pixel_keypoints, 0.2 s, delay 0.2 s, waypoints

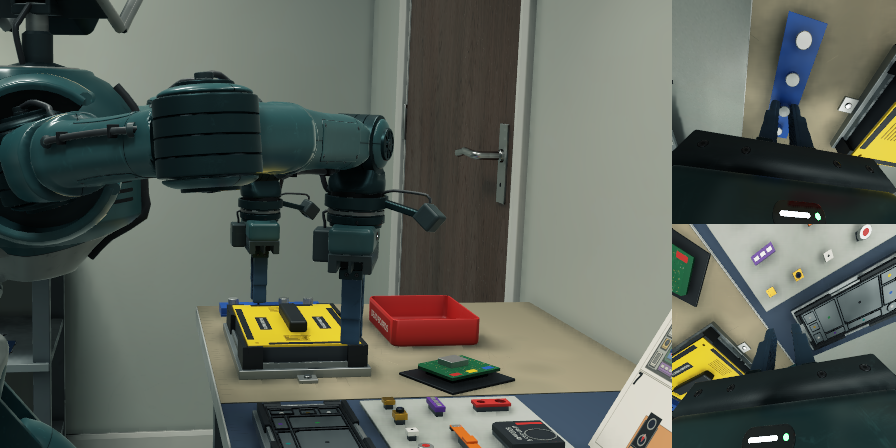R 17 118 1118, -3 99 13, -11 13 -99, 23. L -123 110 1592, -3 99 15, 21 15 -97, 14. Base. Camera 371, 3 -99 -14

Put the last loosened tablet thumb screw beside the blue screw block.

R518497501 L424494500424608502421603499 B500500500
